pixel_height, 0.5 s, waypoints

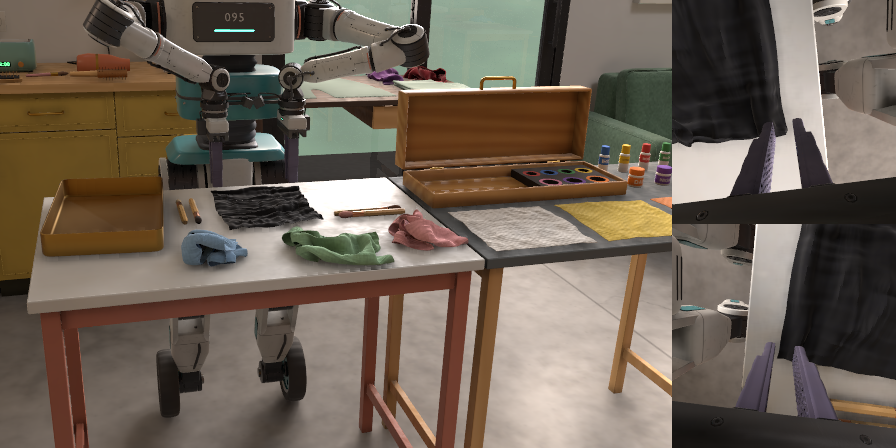R -284 584 1873, 0 100 0, 29 0 -96, 22. L -98 583 1928, 0 100 0, -28 0 96, 22. Base. Camera 618, 1 35 94, 100 -3 0

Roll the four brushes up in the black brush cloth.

R213160095500479500513 L298160085500500501513 B500500500
